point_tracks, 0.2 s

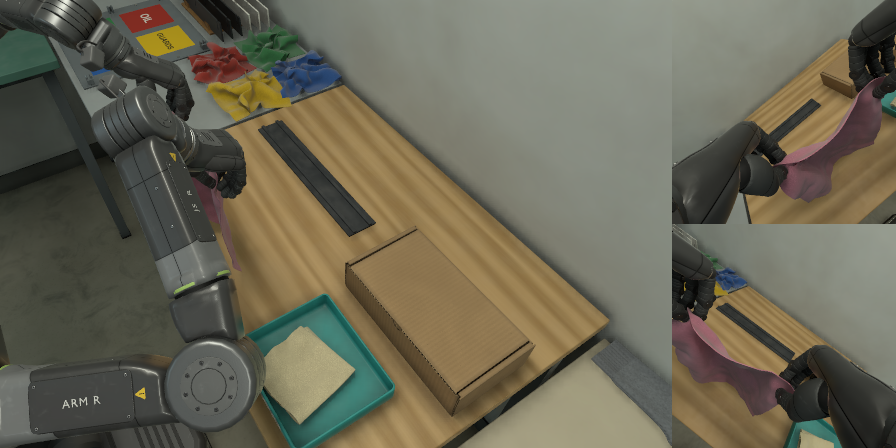R -194 -65 808, -15 56 81, 74 -48 47, 0, tips 16 47 121, 21 57 125, 4 55 124, -13 52 122, -28 54 110. L -289 -177 905, 0 74 67, -92 26 -28, 0, tips 10 -50 120, 18 -54 126, 4 -57 126, -13 -48 122, -27 -51 109. Base. Camera 841, 0 -65 -76
0: (207.7, 126.9, 0.711)
1: (205.9, 184.3, 0.804)
2: (216.9, 178.7, 0.813)
3: (0.016, 0.047, 0.121)
4: (0.021, 0.057, 0.125)
5: (0.004, 0.055, 0.124)
6: (-0.013, 0.052, 0.122)
7: (-0.028, 0.054, 0.110)
10: (154.1, 56.5, 0.824)
11: (164.7, 123.1, 0.902)
12: (176.2, 120.8, 0.908)
13: (0.010, -0.050, 0.120)
14: (0.018, -0.054, 0.126)
15: (0.004, -0.057, 0.126)
16: (-0.013, -0.048, 0.122)
17: (-0.027, -0.051, 0.109)
base: (0.000, 0.000, 0.000)

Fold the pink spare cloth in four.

0: (195.0, 137.3, 0.708)
1: (190.9, 194.4, 0.798)
2: (202.0, 188.9, 0.809)
3: (0.017, 0.058, 0.116)
4: (0.020, 0.045, 0.120)
5: (0.004, 0.052, 0.123)
10: (143.2, 66.3, 0.816)
11: (150.8, 130.8, 0.897)
12: (162.6, 129.1, 0.903)
13: (0.019, -0.070, 0.110)
14: (0.020, -0.036, 0.117)
15: (0.005, -0.046, 0.121)
